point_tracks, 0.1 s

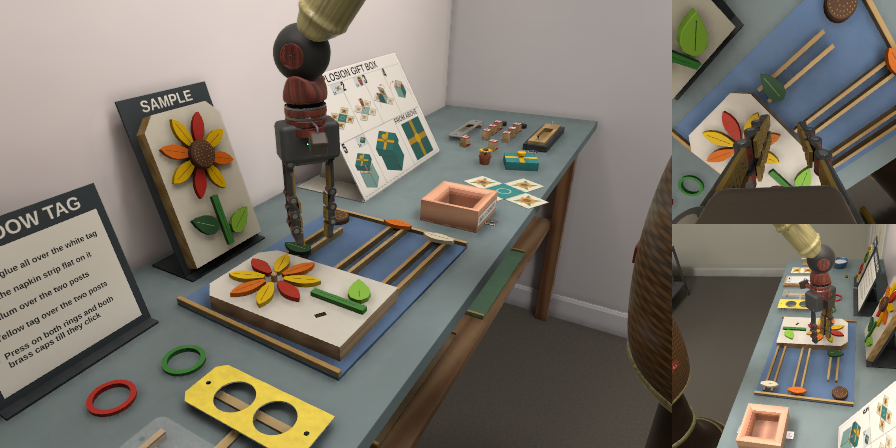R -38 5 861, 4 90 43, 96 -16 25, 39. Camera 465, -3 -90 -43
0: (307.6, 156.9, 0.810)
1: (294.5, 229.1, 0.854)
2: (329.0, 223.4, 0.868)

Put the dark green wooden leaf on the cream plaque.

0: (293.0, 154.8, 0.853)
1: (282.0, 224.9, 0.892)
2: (312.5, 216.7, 0.918)
